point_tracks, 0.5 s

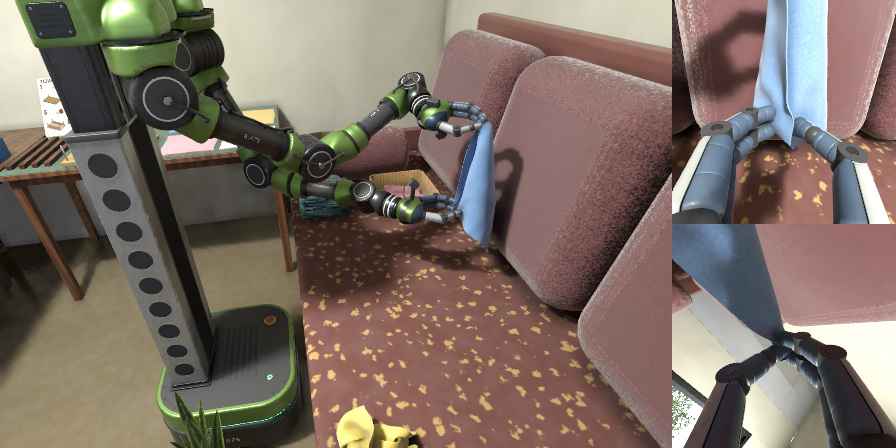R 337 -235 939, 75 33 -57, 58 -74 33, 0, tips 0 -3 144, 12 1 146, -12 3 147. L 308 -39 1048, 100 -2 4, 4 55 -84, 18, tips 0 18 145, 12 -17 147, -12 -17 146. Base. Camera 1454, -5 -84 -55
0: (433.2, 113.6, 1.007)
1: (477.0, 125.4, 0.935)
2: (480.9, 119.8, 0.942)
3: (0.000, -0.003, 0.144)
4: (0.012, 0.001, 0.146)
5: (-0.012, 0.003, 0.147)
10: (407.5, 208.7, 1.043)
11: (455.2, 211.8, 1.032)
12: (451.0, 204.3, 1.064)
13: (0.000, 0.018, 0.145)
14: (0.012, -0.017, 0.147)
15: (-0.012, -0.017, 0.146)
base: (0.000, 0.000, 0.000)

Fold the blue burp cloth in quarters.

0: (433.3, 113.7, 1.007)
1: (477.0, 125.5, 0.935)
2: (481.0, 119.8, 0.942)
3: (0.000, 0.020, 0.130)
4: (0.012, -0.017, 0.135)
5: (-0.012, -0.018, 0.135)
10: (405.6, 208.7, 1.044)
11: (452.7, 210.8, 1.037)
12: (449.6, 205.3, 1.061)
13: (0.000, 0.013, 0.143)
14: (0.012, -0.013, 0.145)
15: (-0.012, -0.012, 0.145)
